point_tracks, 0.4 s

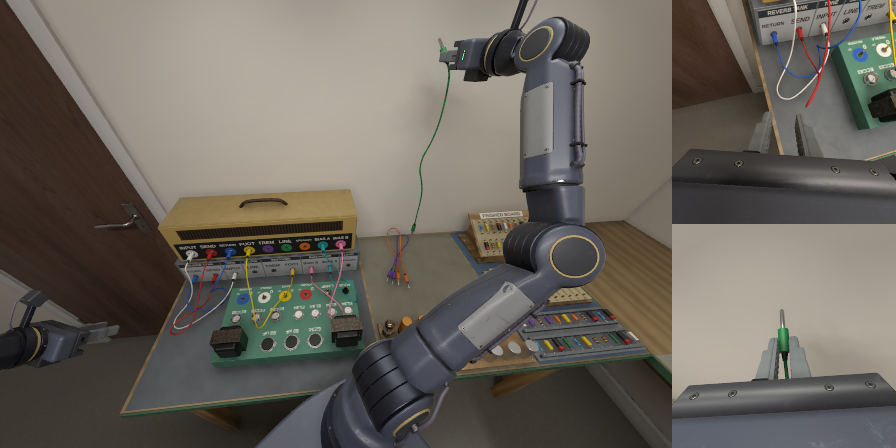R 262 -390 521, -31 -55 78, 95 -21 23, 12. L -565 258 550, 14 22 96, 97 15 -18, 28. Base. Head -40 41. Camera 760, 0 -75 -66
0: (492.0, 53.1, 0.427)
1: (442.1, 55.6, 0.517)
2: (453.5, 55.2, 0.524)
10: (34.6, 342.2, 0.434)
11: (112.5, 330.3, 0.546)
12: (97.2, 325.7, 0.554)
base: (0.000, 0.000, 0.000)
head: (-0.698, 0.715)

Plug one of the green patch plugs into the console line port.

0: (492.0, 53.0, 0.427)
1: (444.1, 55.4, 0.518)
2: (451.5, 55.2, 0.523)
10: (34.5, 342.2, 0.434)
11: (112.4, 330.3, 0.546)
12: (97.1, 325.7, 0.554)
